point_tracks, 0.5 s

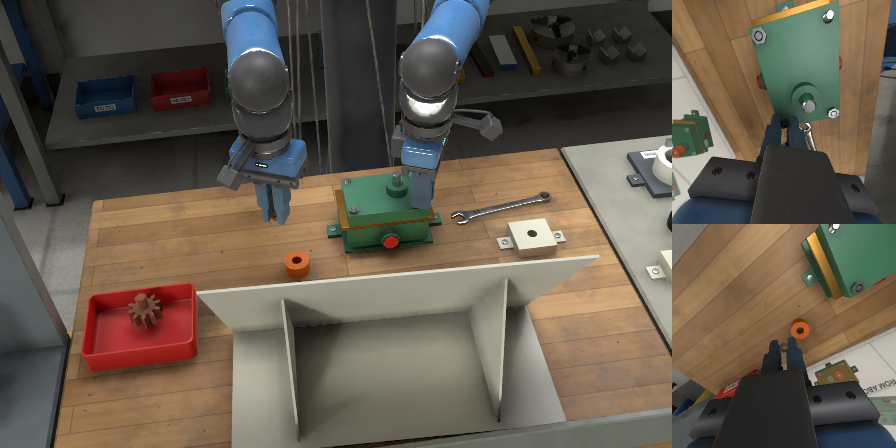R -88 -19 1078, 4 71 70, 95 18 -24, 12. L 130 -42 1109, 4 71 70, 29 -68 67, 12. Base. Camera 839, -4 -72 -70
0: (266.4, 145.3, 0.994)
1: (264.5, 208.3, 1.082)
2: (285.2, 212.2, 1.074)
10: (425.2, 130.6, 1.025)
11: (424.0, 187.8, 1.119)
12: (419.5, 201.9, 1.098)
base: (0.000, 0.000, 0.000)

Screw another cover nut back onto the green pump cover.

0: (264.4, 141.5, 0.995)
1: (266.2, 206.5, 1.079)
2: (279.8, 207.1, 1.077)
10: (424.9, 131.0, 1.025)
11: (427.7, 194.5, 1.109)
12: (414.5, 195.9, 1.108)
